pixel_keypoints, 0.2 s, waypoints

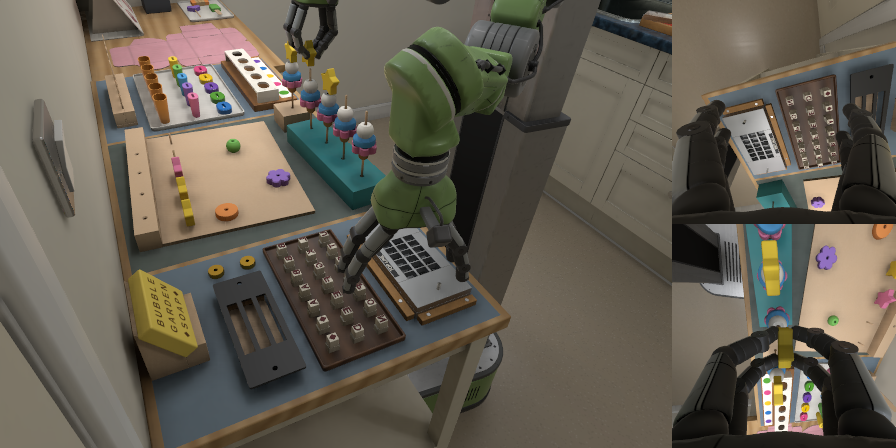R -57 -370 996, -13 80 58, -87 19 -46, 9, tips 18 -11 146, 18 14 146, -18 13 146, -18 -13 146. L 87 58 607, -2 77 64, -99 8 -13, 126, tips 18 74 147, 18 -74 147, -18 -74 147, -18 74 147. Base. Camera 576, 2 -77 -64

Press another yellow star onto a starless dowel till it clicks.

R479150501477240499469241504t500530481i500458471m500458470r500542470 L577454500510573500619557500 B500500500
